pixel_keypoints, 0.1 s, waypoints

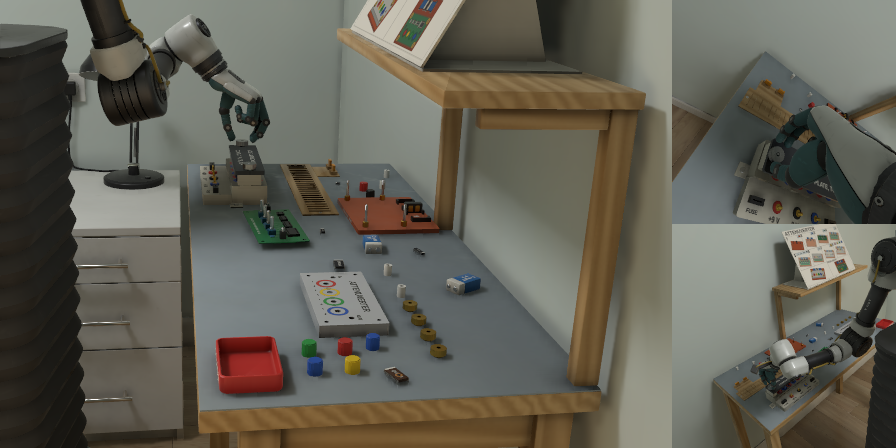R -192 -184 1801, -4 95 30, 100 2 8, 28, tips 14 25 124, 24 68 125, 6 68 125, -10 40 64, -22 39 57. Base. Camera 474, 4 -95 -31

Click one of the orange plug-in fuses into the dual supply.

R406262496393349496420349496t500500500i501500500m500501500r500500501l500500501 B500500501
